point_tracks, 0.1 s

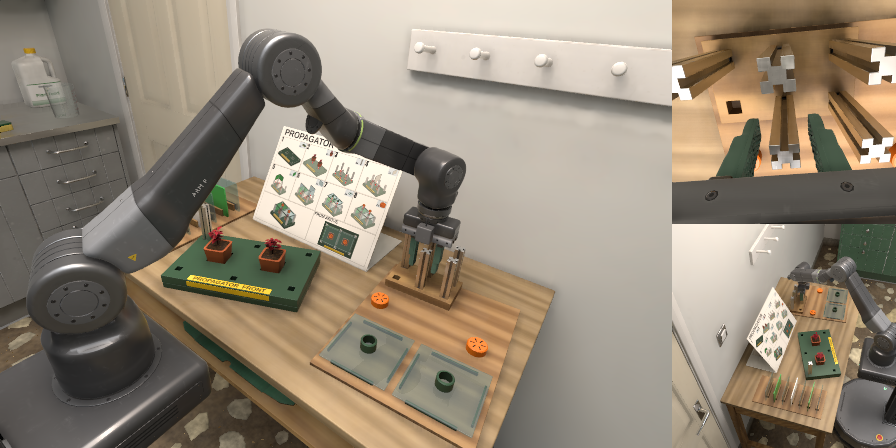R 199 88 879, -4 87 50, 85 30 -45, 42. Base. Camera 600, 4 -87 -50
0: (431.7, 215.7, 0.820)
1: (410.3, 257.5, 0.893)
2: (436.1, 266.8, 0.866)
base: (0.000, 0.000, 0.000)

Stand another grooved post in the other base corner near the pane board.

0: (431.7, 215.6, 0.819)
1: (418.1, 260.3, 0.884)
2: (427.8, 263.8, 0.874)
